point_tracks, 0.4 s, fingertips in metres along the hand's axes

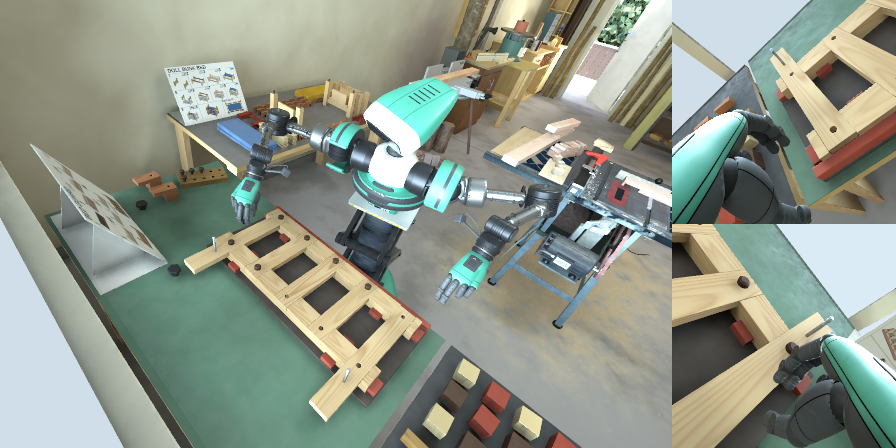R -300 -24 1121, -17 74 65, -32 58 -75, 30, tips 15 24 125, 23 69 125, 6 70 126, -10 40 66, -21 39 59. L 317 190 910, -16 76 64, 70 -37 61, 67, tips 15 -6 124, 24 -88 125, 6 -88 125, -10 -40 66, -22 -39 60. Base. Camera 849, 16 -74 -65
0: (248.4, 188.1, 1.043)
1: (252.2, 212.2, 1.139)
2: (244.7, 220.4, 1.102)
3 thumb: (0.015, 0.024, 0.125)
4 index: (0.023, 0.069, 0.125)
5 middle: (0.006, 0.070, 0.126)
6 ring: (-0.010, 0.040, 0.066)
7 little: (-0.021, 0.039, 0.059)
10: (465.1, 261.4, 0.834)
11: (454.7, 283.0, 0.937)
12: (439.7, 298.3, 0.884)
13 thumb: (0.015, -0.006, 0.124)
14 index: (0.024, -0.088, 0.125)
15 middle: (0.006, -0.088, 0.125)
16 ring: (-0.010, -0.040, 0.066)
17 little: (-0.022, -0.039, 0.060)
base: (0.000, 0.000, 0.000)

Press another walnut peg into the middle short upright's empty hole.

0: (231.2, 173.2, 1.091)
1: (236.0, 197.5, 1.187)
2: (228.6, 205.0, 1.150)
3 thumb: (0.016, 0.025, 0.124)
7 little: (-0.021, 0.040, 0.059)
10: (465.1, 261.4, 0.834)
11: (454.8, 282.9, 0.937)
12: (439.7, 298.3, 0.884)
17 little: (-0.021, -0.039, 0.060)
